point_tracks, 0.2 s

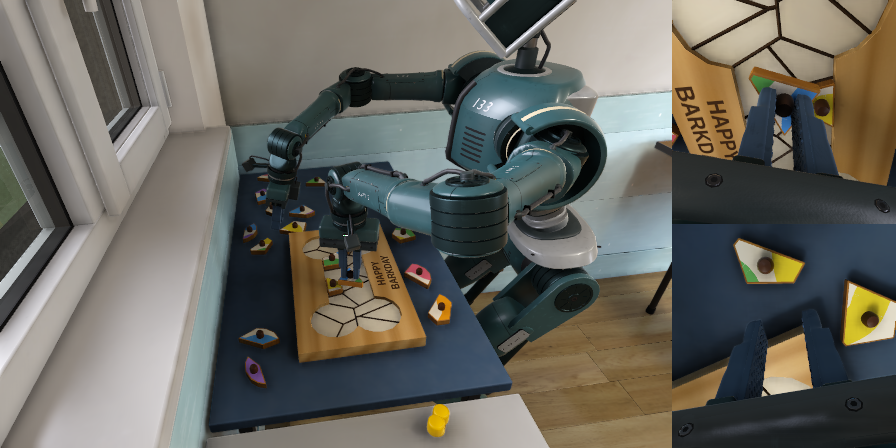R -147 -9 1068, -15 81 56, 8 -55 83, 28. L 30 98 877, 4 84 54, -98 -7 18, 14. Base. Camera 656, -4 -84 -55
0: (280.4, 177.8, 1.001)
1: (274.6, 225.0, 1.048)
2: (278.4, 214.4, 1.088)
10: (348.2, 221.5, 0.812)
11: (341.3, 269.7, 0.880)
12: (357.6, 271.2, 0.874)
base: (0.000, 0.000, 0.000)

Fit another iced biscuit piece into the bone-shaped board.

0: (272.2, 174.1, 1.021)
1: (265.2, 220.7, 1.066)
2: (268.0, 210.6, 1.106)
10: (347.1, 210.6, 0.845)
11: (342.2, 256.3, 0.918)
12: (354.3, 261.0, 0.903)
